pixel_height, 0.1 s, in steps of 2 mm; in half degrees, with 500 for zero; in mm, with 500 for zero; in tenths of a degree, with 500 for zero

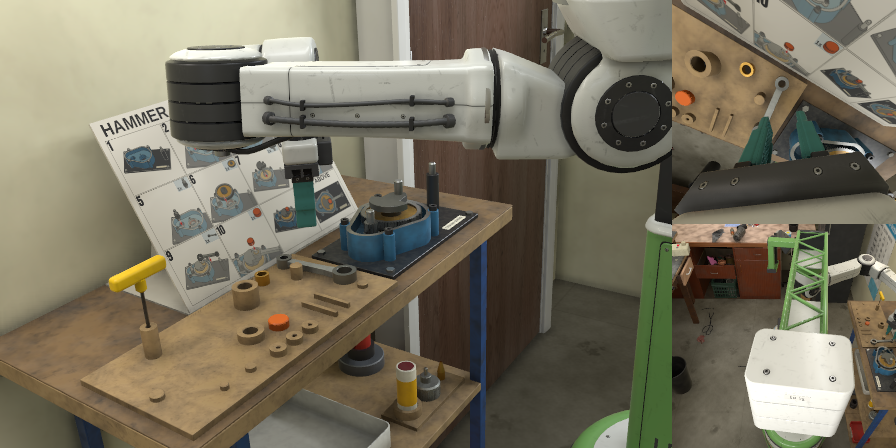R -75 419 1055, 0 100 1, -6 -1 100, 35. Base. Camera 1376, -3 38 92, 100 7 0

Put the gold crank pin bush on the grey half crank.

R281227473499482501500 B500500500
